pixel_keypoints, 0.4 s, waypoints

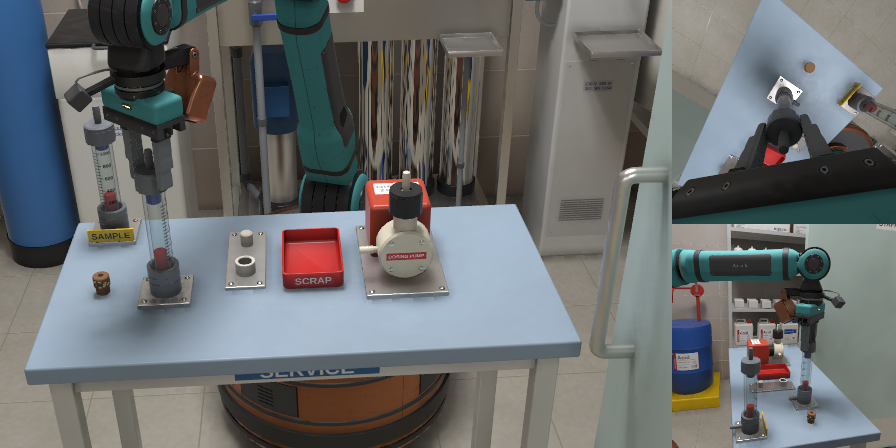R -251 -67 1223, 1 87 50, -77 -31 56, 45. Camera 1610, -2 -86 -50

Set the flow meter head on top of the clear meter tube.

R306304501328437503303418500
